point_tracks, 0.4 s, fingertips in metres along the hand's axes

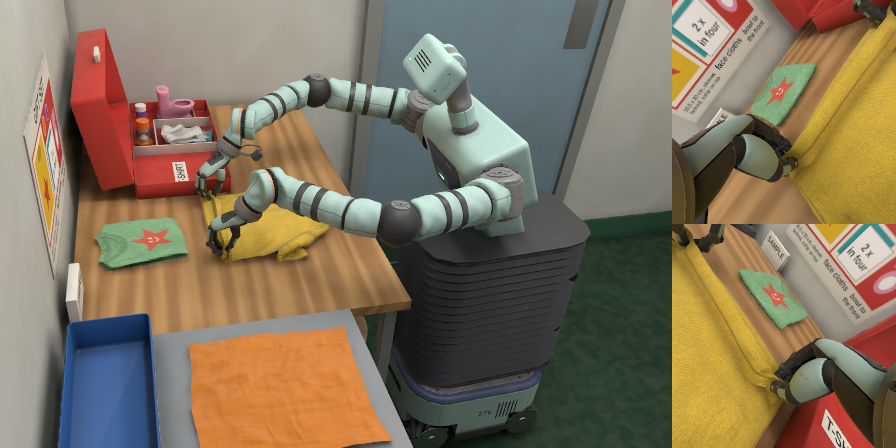R -318 -74 1655, -8 84 54, -85 23 -48, 1, tips 14 35 103, 17 49 105, 4 48 104. L -253 57 1466, -7 83 55, 99 2 10, 2, tips 14 -34 103, 18 -48 105, 4 -48 104. Base. Camera 1671, 7 -84 -55
0: (209.5, 152.2, 1.590)
1: (214.7, 193.2, 1.660)
2: (207.0, 195.0, 1.650)
3 thumb: (0.014, 0.035, 0.103)
4 index: (0.017, 0.049, 0.105)
5 middle: (0.004, 0.048, 0.104)
10: (222.7, 203.4, 1.400)
11: (228.6, 248.4, 1.467)
12: (219.0, 248.2, 1.465)
13 thumb: (0.014, -0.034, 0.103)
14 index: (0.018, -0.048, 0.105)
15 middle: (0.004, -0.048, 0.104)
base: (0.000, 0.000, 0.000)

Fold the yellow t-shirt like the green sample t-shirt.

0: (209.4, 152.5, 1.591)
1: (214.5, 193.5, 1.661)
2: (207.2, 195.2, 1.651)
3 thumb: (0.014, 0.043, 0.100)
4 index: (0.017, 0.041, 0.102)
5 middle: (0.004, 0.046, 0.103)
10: (222.6, 203.6, 1.400)
11: (228.3, 248.6, 1.467)
12: (219.4, 248.5, 1.465)
13 thumb: (0.014, -0.042, 0.100)
14 index: (0.018, -0.040, 0.102)
15 middle: (0.004, -0.046, 0.103)
